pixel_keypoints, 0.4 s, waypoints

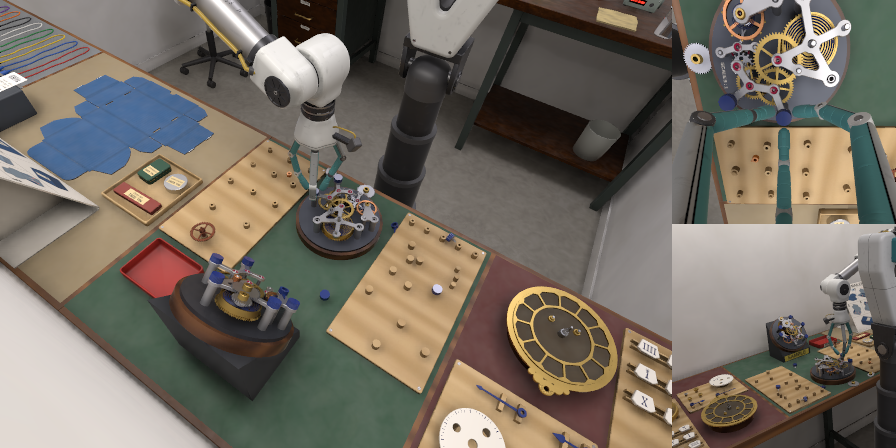R -48 -77 820, -7 60 79, -89 32 -33, 25, tips 0 -19 200, 16 9 200, -17 10 200. Camera 1547, 8 -61 -79

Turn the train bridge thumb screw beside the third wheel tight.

R479385500479437505476456495t500501500i500500500m500500500
